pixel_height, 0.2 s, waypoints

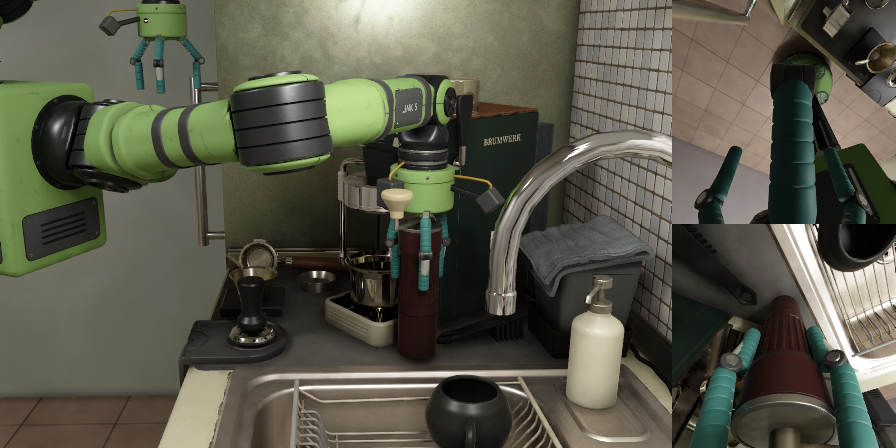R 110 317 911, 0 100 0, 6 0 -100, 52. L -298 105 1275, 0 100 0, 90 0 -44, 102. Camera 439, 0 26 96, 100 0 0

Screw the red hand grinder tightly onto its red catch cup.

R418271124500450500486 L165090334
